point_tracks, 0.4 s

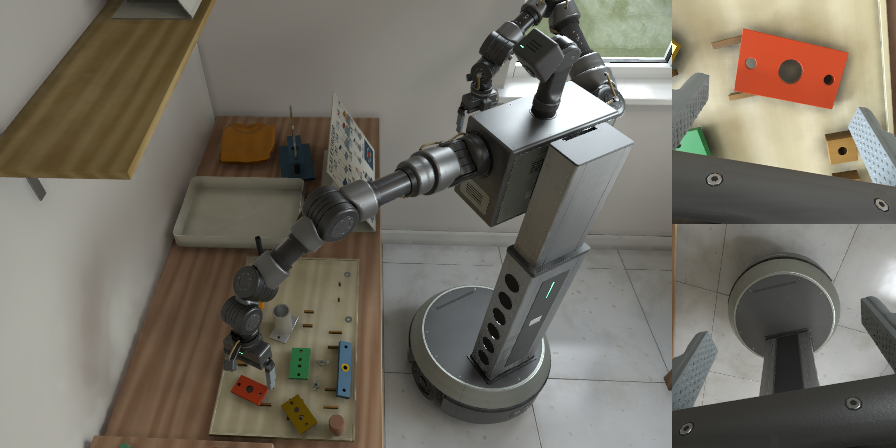R 472 -342 1767, 2 68 73, 89 -34 29, 110. L -211 379 1296, 2 82 57, -87 -27 41, 107. Base. Camera 2063, -2 -68 -73
0: (479.3, 92.6, 1.679)
1: (457.3, 128.5, 1.748)
2: (488.2, 117.6, 1.786)
10: (245.2, 340.9, 1.228)
11: (230.8, 364.5, 1.322)
12: (271.6, 384.1, 1.270)
base: (0.000, 0.000, 0.000)

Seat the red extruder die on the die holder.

10: (246.4, 342.6, 1.241)
11: (231.3, 367.0, 1.333)
12: (272.1, 386.0, 1.281)
